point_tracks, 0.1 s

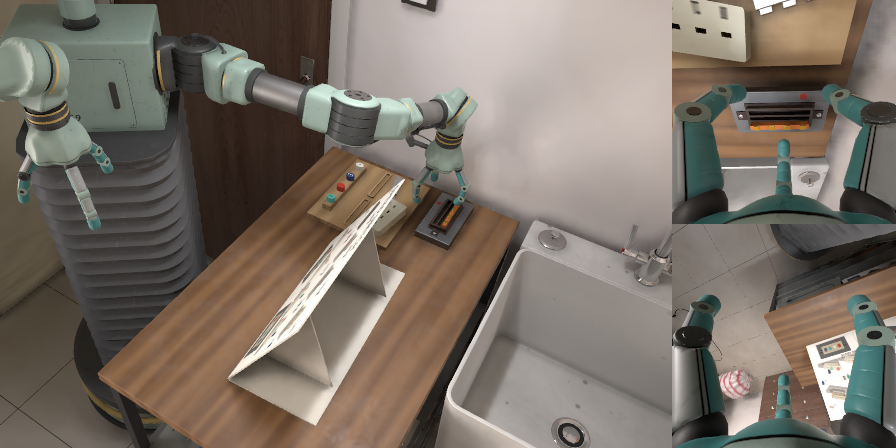R -441 -51 991, -6 71 70, 99 -5 13, 142, tips 0 -82 147, 71 41 147, -71 41 147. L 245 -79 1427, -5 71 70, 3 -70 71, 94, tips 0 55 146, 47 -27 147, -47 -27 147. Base. Camera 1853, 6 -72 -70
0: (54.8, 135.0, 0.907)
1: (23.7, 195.1, 0.980)
2: (124.1, 190.9, 1.001)
3: (0.000, -0.082, 0.147)
4: (0.071, 0.041, 0.147)
5: (-0.071, 0.041, 0.147)
10: (444.6, 151.2, 1.343)
11: (433.5, 175.5, 1.467)
12: (437.9, 206.3, 1.386)
13: (0.000, 0.055, 0.146)
14: (0.047, -0.027, 0.147)
15: (-0.047, -0.027, 0.147)
base: (0.000, 0.000, 0.000)

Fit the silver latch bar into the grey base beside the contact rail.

0: (54.5, 134.9, 0.907)
1: (23.6, 195.0, 0.980)
2: (123.9, 190.8, 1.001)
10: (443.8, 150.6, 1.344)
11: (432.7, 173.9, 1.471)
12: (437.3, 206.7, 1.385)
13: (0.000, 0.060, 0.146)
14: (0.052, -0.030, 0.147)
15: (-0.052, -0.030, 0.147)
